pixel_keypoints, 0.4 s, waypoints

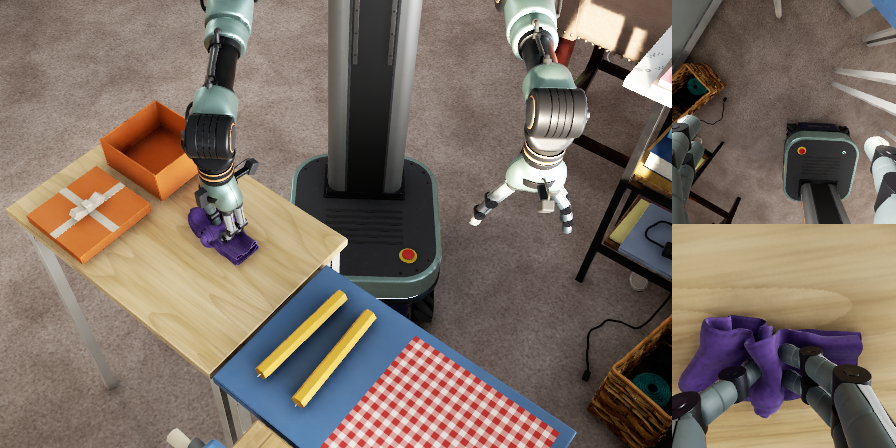R -201 10 1349, -1 63 78, 72 54 -43, 12, tips 0 -26 146, 12 3 148, -12 4 147. L 305 -8 1215, -1 63 78, -100 -3 1, 126, tips 0 75 145, 12 -74 147, -12 -74 147. Base. Camera 1078, 1 -63 -78

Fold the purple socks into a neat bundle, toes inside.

R383442503386501502393511506t500527489i500479488m500481489 L699417500639489500727493500 B500500500
